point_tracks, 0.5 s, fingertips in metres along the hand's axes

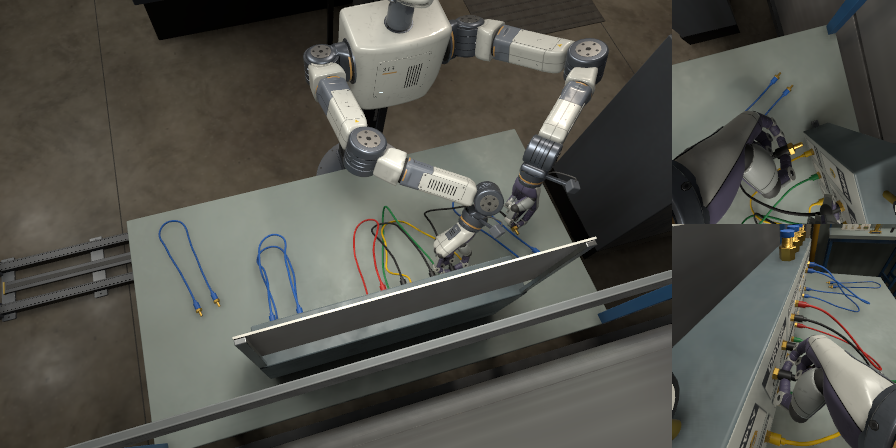R 306 129 1253, 19 82 55, -97 23 -1, 2, tips 15 35 105, 19 58 109, 6 45 63, -10 43 56, -22 42 51. L 454 9 1258, -55 79 27, -60 -14 -79, 3, tips 18 -34 106, 21 -58 108, 6 -46 62, -10 -44 56, -22 -42 50. Base. Camera 1350, 2 -39 -92
0: (448.7, 235.3, 1.188)
1: (455.5, 271.0, 1.253)
2: (447.3, 272.9, 1.253)
3 thumb: (0.015, 0.035, 0.105)
4 index: (0.019, 0.058, 0.109)
5 middle: (0.006, 0.045, 0.063)
6 ring: (-0.010, 0.043, 0.056)
7 little: (-0.022, 0.042, 0.051)
10: (537.4, 189.6, 1.225)
11: (505.8, 225.8, 1.248)
12: (508.6, 227.1, 1.267)
13 thumb: (0.018, -0.034, 0.106)
14 index: (0.021, -0.058, 0.108)
15 middle: (0.006, -0.046, 0.062)
16 ring: (-0.010, -0.044, 0.056)
17 little: (-0.022, -0.042, 0.050)
base: (0.000, 0.000, 0.000)

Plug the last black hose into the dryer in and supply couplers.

0: (448.4, 233.8, 1.189)
1: (454.7, 269.5, 1.255)
2: (447.4, 271.3, 1.255)
3 thumb: (0.019, 0.047, 0.099)
4 index: (0.022, 0.041, 0.099)
5 middle: (0.006, 0.045, 0.062)
6 ring: (-0.011, 0.044, 0.055)
7 little: (-0.022, 0.042, 0.050)
10: (537.5, 189.7, 1.225)
11: (506.1, 226.0, 1.250)
12: (508.5, 227.1, 1.265)
13 thumb: (0.021, -0.043, 0.102)
14 index: (0.021, -0.048, 0.102)
15 middle: (0.006, -0.045, 0.062)
17 little: (-0.021, -0.042, 0.051)
